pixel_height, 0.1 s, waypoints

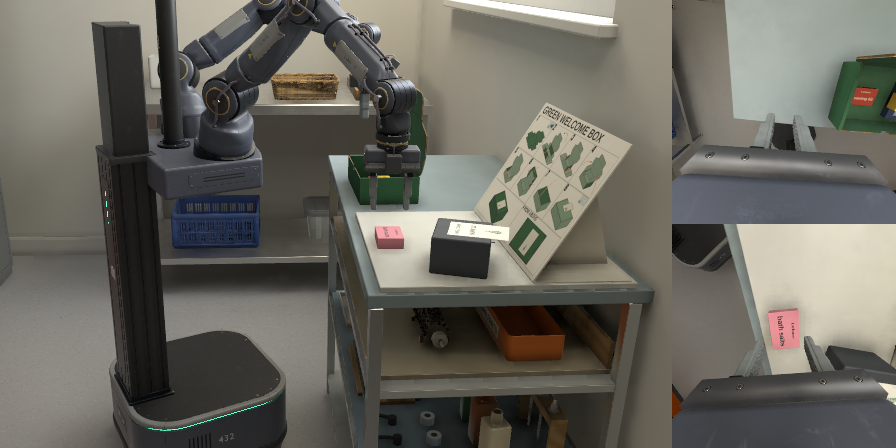R 120 455 1404, 0 100 0, 100 0 3, 57. L 89 391 2069, 0 100 0, 11 0 -99, 26. Base. Camera 554, 1 34 94, 100 -2 0

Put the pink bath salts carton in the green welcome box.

R389207089500500500500 L363112163500500500500 B500500500
